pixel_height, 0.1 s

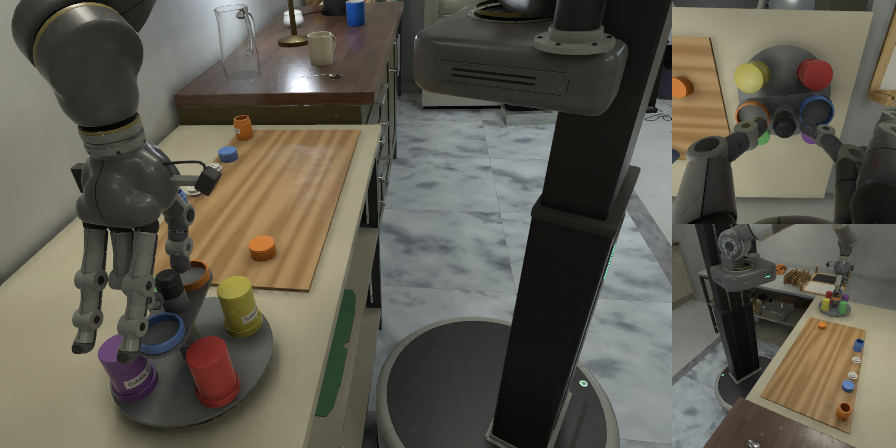R -241 364 444, -1 100 0, -21 0 -98, 44, tips 0 -35 176, 30 123 158, 0 32 178, -30 116 165. Base. Camera 533, -4 56 83, 100 8 0

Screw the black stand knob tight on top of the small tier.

R165276168500453500501t500500500i500501499m500500500r500505496
